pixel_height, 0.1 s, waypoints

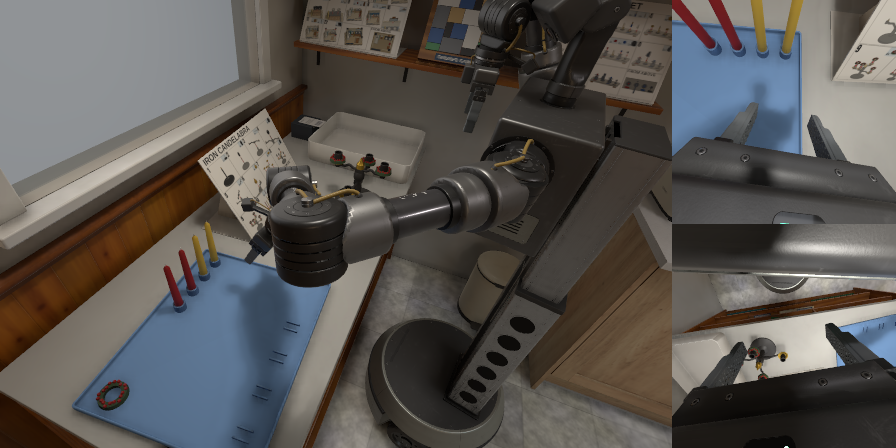R 344 304 788, 0 100 0, -30 0 -95, 110. L -149 628 628, -44 87 23, 47 0 89, 70. Base. Camera 766, 5 64 77, 100 -8 0

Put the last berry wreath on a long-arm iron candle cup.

R468116462500501499500 L232268129501479505500 B500500500
